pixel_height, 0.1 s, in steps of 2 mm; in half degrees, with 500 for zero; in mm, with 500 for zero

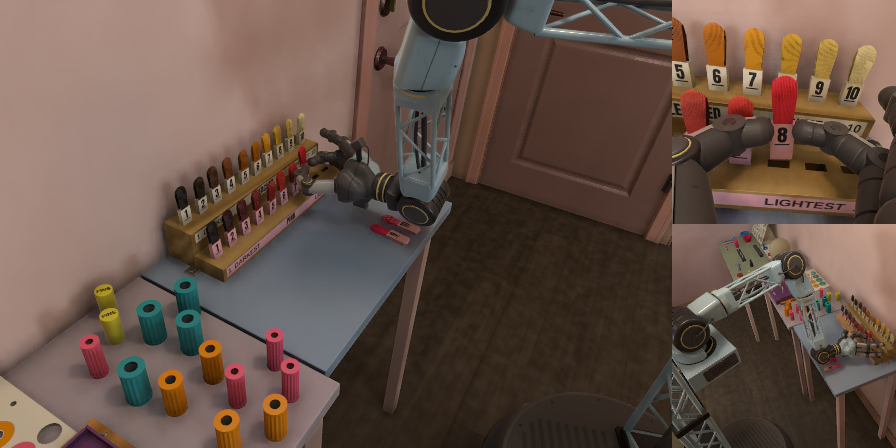R -38 580 982, -85 7 51, 51 -8 86, 15, tips 0 -21 158, 30 95 176, 0 17 160, -30 95 177. Camera 1464, 3 60 80, 100 -5 0

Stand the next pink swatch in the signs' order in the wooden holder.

R304164442500500501485t500505498i500500500m500492496r500500500
